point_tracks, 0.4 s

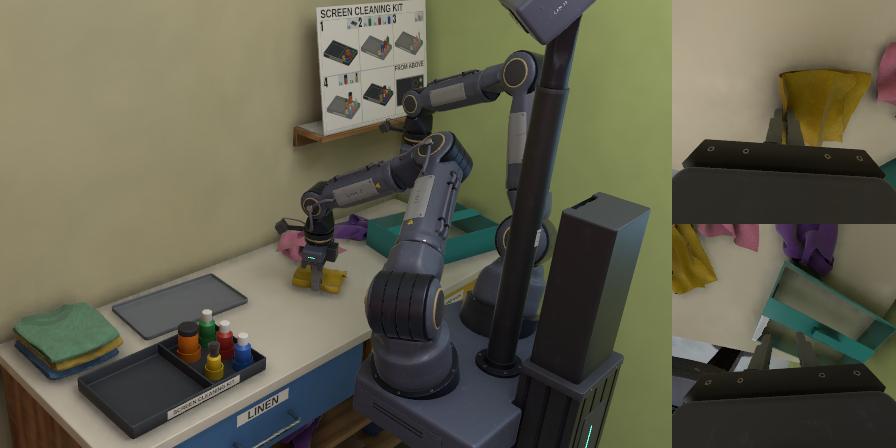R 189 -90 1825, -6 91 41, 40 -36 84, 34. L -46 141 1704, -5 87 49, 24 -47 85, 5. Base. Camera 854, 7 -91 -41
0: (415.2, 142.1, 1.776)
1: (406.6, 190.9, 1.802)
2: (413.3, 184.2, 1.848)
10: (317.4, 239.2, 1.645)
11: (316.9, 280.0, 1.714)
12: (314.1, 285.7, 1.693)
base: (0.000, 0.000, 0.000)

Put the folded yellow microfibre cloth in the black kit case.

0: (415.2, 142.1, 1.776)
1: (406.6, 190.9, 1.802)
2: (413.2, 184.2, 1.848)
10: (317.8, 237.1, 1.645)
11: (317.3, 277.8, 1.715)
12: (314.4, 283.8, 1.693)
